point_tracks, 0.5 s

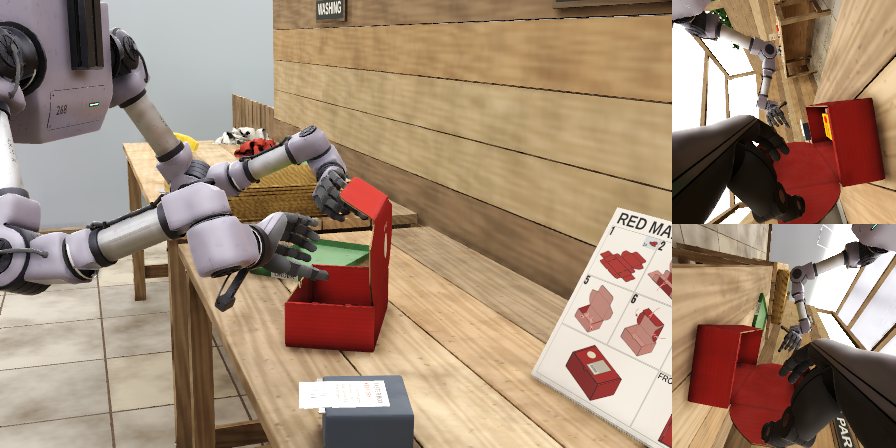R -37 62 1259, 84 30 46, -32 -41 85, 62, tips 15 9 125, 24 86 126, 5 86 125, -14 86 122, -37 88 109. L 33 -20 1617, 64 54 -54, 63 4 78, 56, tips 15 -11 125, 24 -82 125, 5 -82 125, -14 -83 122, -35 -82 109. Base. Camera 523, 1 -97 -23
0: (245.4, 240.1, 1.205)
1: (319.8, 274.1, 1.224)
2: (304.8, 250.6, 1.294)
3: (0.015, 0.009, 0.125)
4: (0.024, 0.086, 0.126)
5: (0.005, 0.086, 0.125)
6: (-0.014, 0.086, 0.122)
7: (-0.037, 0.088, 0.109)
10: (314.2, 183.4, 1.682)
11: (362.0, 214.2, 1.646)
12: (339.4, 212.4, 1.587)
13: (0.015, -0.011, 0.125)
14: (0.024, -0.082, 0.125)
15: (0.005, -0.082, 0.125)
16: (-0.014, -0.083, 0.122)
17: (-0.035, -0.082, 0.109)
base: (0.000, 0.000, 0.000)

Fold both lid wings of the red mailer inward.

0: (272.5, 250.3, 1.210)
1: (345.6, 280.0, 1.238)
2: (328.7, 259.4, 1.300)
3: (0.015, 0.012, 0.125)
4: (0.024, 0.082, 0.126)
5: (0.005, 0.081, 0.125)
6: (-0.014, 0.083, 0.122)
7: (-0.035, 0.083, 0.109)
10: (328.5, 191.8, 1.676)
11: (377.0, 221.7, 1.637)
12: (354.1, 220.6, 1.579)
13: (0.015, -0.011, 0.124)
15: (0.005, -0.081, 0.125)
